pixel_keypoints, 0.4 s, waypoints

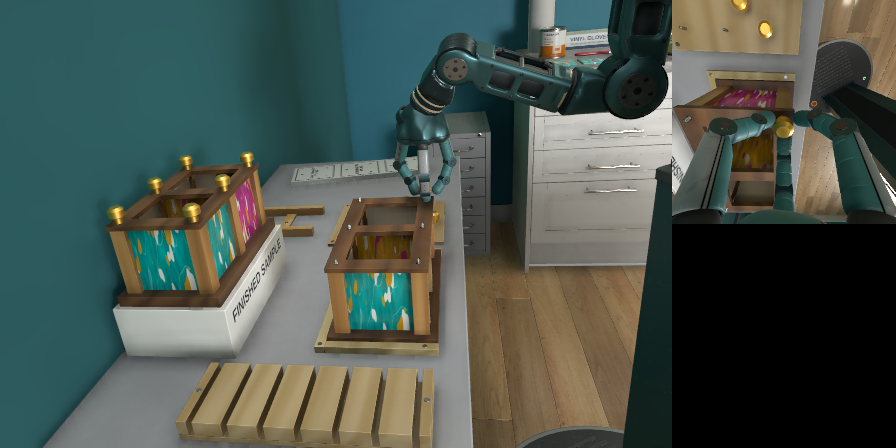R 164 -64 1017, 12 91 40, 78 17 -61, 26, tips 0 -21 153, 19 11 152, -18 11 153. Base. Camera 525, -11 -91 -40

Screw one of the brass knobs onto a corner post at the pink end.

R585351500584444497592449503t500508497i491494496m510494495 B500500500
